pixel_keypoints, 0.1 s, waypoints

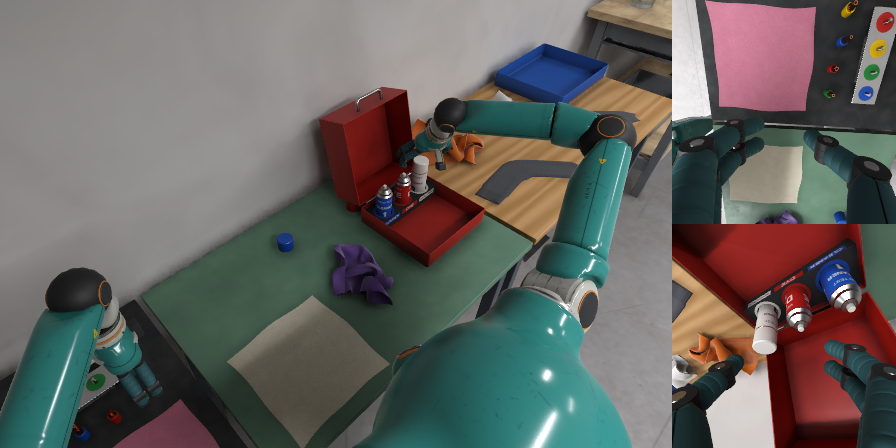R 224 -177 1213, -9 24 97, -97 19 -14, 82, tips 0 -50 146, 12 49 146, -12 49 147. L -324 258 759, 3 71 70, -69 -50 53, 39, tips 0 29 146, 12 -28 147, -12 -28 147. Base. Camera 948, -2 -71 -70

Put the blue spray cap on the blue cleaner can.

R593389430593415437560429431t500500500i500500500m500499500 L277674500295713502314752498t500500500i500500500m500500500 B500500500
